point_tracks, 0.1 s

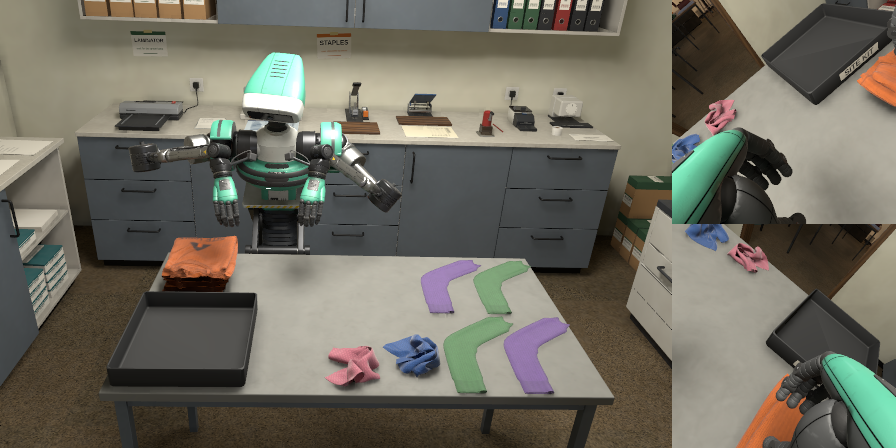R -329 -18 1860, 6 85 53, 20 51 -84, 37, tips 14 21 124, 21 73 125, 4 73 125, -13 74 122, -28 75 109. L -101 -19 1875, -12 85 52, 15 -50 85, 38, tips 15 -20 124, 21 -73 125, 4 -73 125, -13 -74 121, -28 -75 109. Base. Camera 1012, 3 -90 -44
0: (227.8, 184.9, 1.797)
1: (233.3, 213.3, 1.884)
2: (234.2, 222.0, 1.836)
3: (0.014, 0.021, 0.124)
4: (0.021, 0.073, 0.125)
5: (0.004, 0.073, 0.125)
6: (-0.013, 0.074, 0.122)
7: (-0.028, 0.075, 0.109)
10: (307.7, 185.1, 1.812)
11: (305.7, 213.0, 1.899)
12: (302.3, 221.7, 1.850)
13: (0.015, -0.020, 0.124)
14: (0.021, -0.073, 0.125)
15: (0.004, -0.073, 0.125)
16: (-0.013, -0.074, 0.121)
17: (-0.028, -0.075, 0.109)
base: (0.000, 0.000, 0.000)

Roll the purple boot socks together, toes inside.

0: (228.4, 184.9, 1.797)
1: (233.8, 213.2, 1.884)
2: (234.7, 221.9, 1.836)
3: (0.015, 0.021, 0.124)
7: (-0.028, 0.076, 0.109)
10: (308.2, 185.1, 1.812)
11: (306.2, 213.1, 1.899)
12: (302.8, 221.8, 1.850)
15: (0.004, -0.074, 0.125)
base: (0.004, 0.056, 0.003)
